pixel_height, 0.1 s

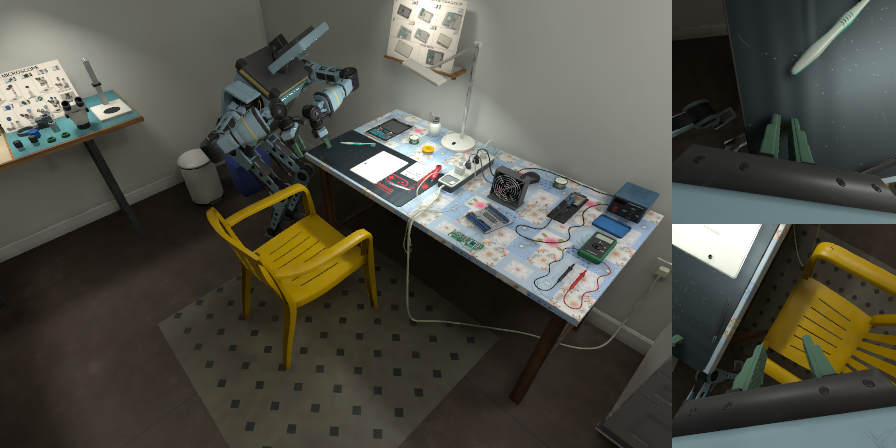R -204 859 1450, 35 94 -4, -12 0 -99, 50. L -104 1016 1765, 32 94 12, 34 1 -94, 12. Base. Camera 1035, -4 66 75, 100 6 0

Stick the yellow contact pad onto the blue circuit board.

R300150176 L329140038500498500499 B500500500
